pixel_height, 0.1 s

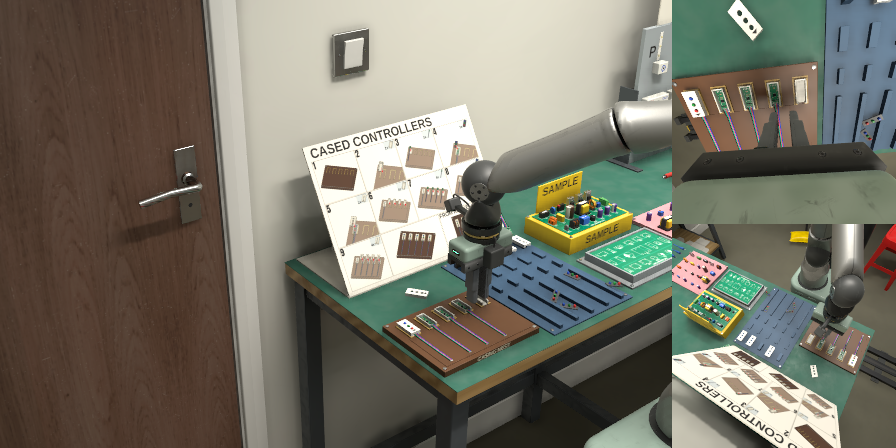R 241 806 1306, 1 100 4, 84 -3 55, 16. Camera 857, -1 45 89, 100 2 0

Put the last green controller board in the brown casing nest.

R485275064499508500497
